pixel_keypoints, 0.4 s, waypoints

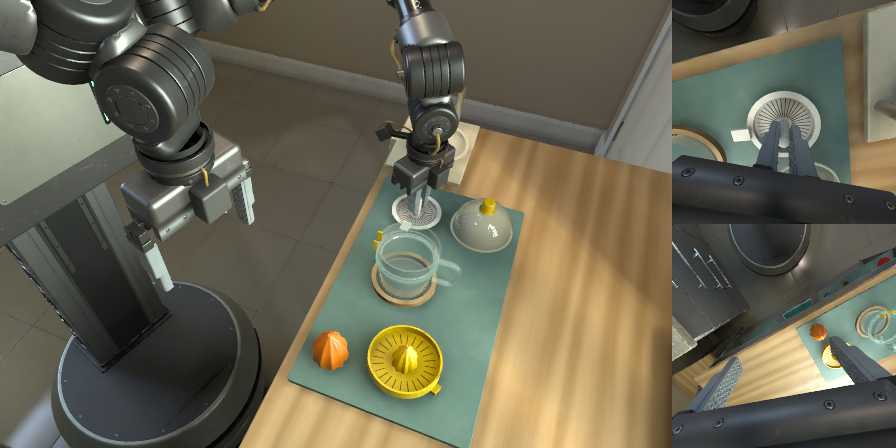R -145 22 585, 0 66 76, 63 -59 51, 110. L 153 -39 989, 1 65 76, 75 -50 43, 13. Base. Camera 762, 0 -66 -76

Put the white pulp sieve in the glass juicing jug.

L594341413590422416579426425 B500500500
